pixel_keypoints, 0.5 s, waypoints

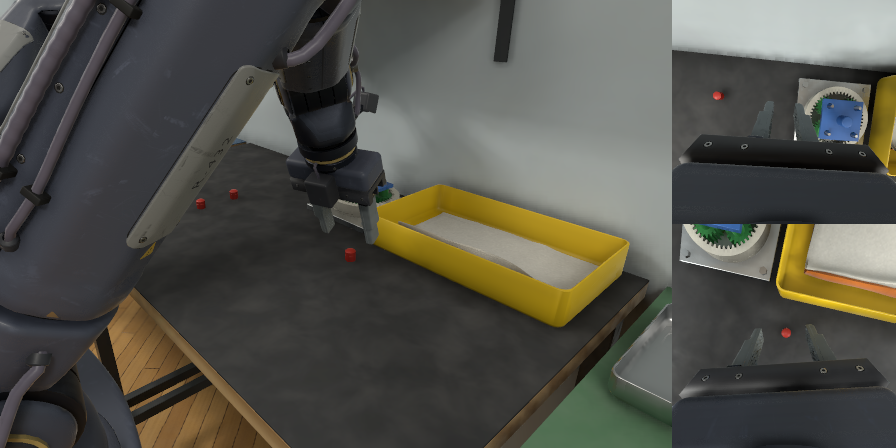R 17 5 654, 19 71 68, 86 21 -46, 58. L -11 -138 876, 32 70 63, 67 30 -68, 27. Base. Camera 1144, -1 -91 -41

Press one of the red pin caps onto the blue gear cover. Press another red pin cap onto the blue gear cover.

R495404504498503493528514514 L442301594 B500500500
